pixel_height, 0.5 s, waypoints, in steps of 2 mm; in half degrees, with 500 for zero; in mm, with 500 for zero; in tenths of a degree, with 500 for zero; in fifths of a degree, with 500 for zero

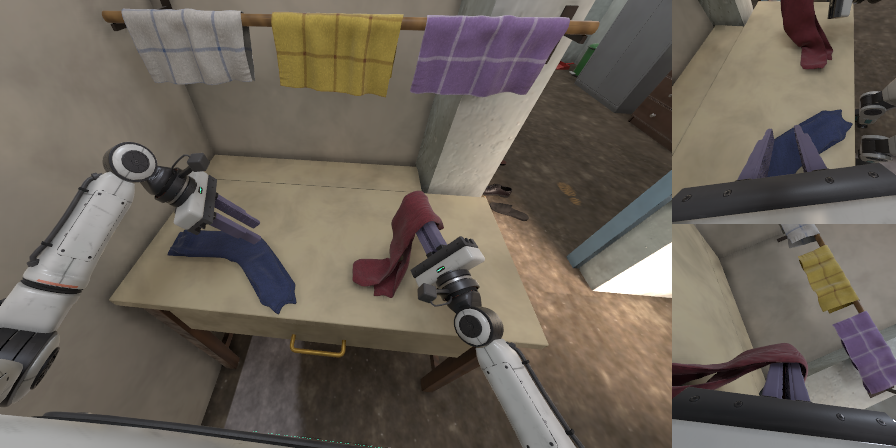R 182 413 404, -24 -10 97, 53 -85 4, 5. L -196 459 383, 55 83 14, 24 0 -97, 38. Base. Head 6 49. Camera 1338, 0 75 66, 100 0 0

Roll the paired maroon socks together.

R418210463510506459502 L253230440500500499499 B500500500 E500497
